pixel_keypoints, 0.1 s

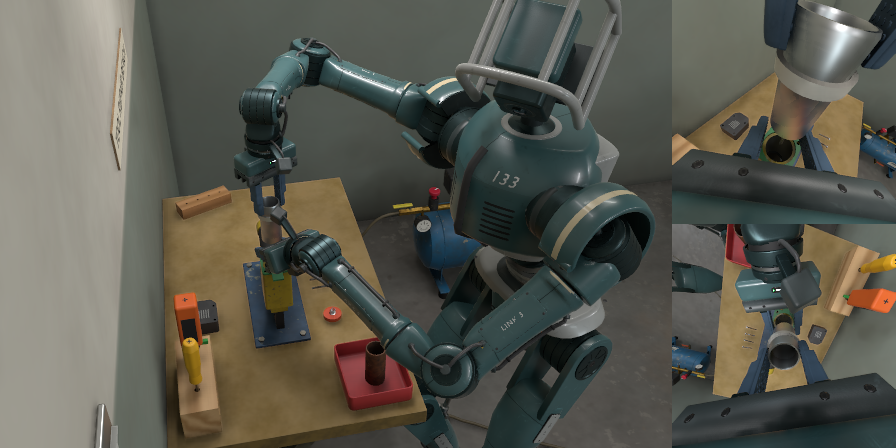R -128 -40 1384, 1 79 61, -75 41 -52, 39. L -129 47 1454, -49 -4 87, 82 -36 44, 44. Base. Camera 1147, -1 -79 -61

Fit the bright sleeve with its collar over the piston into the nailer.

R428388500437465493429471507 L462540499 B500500500
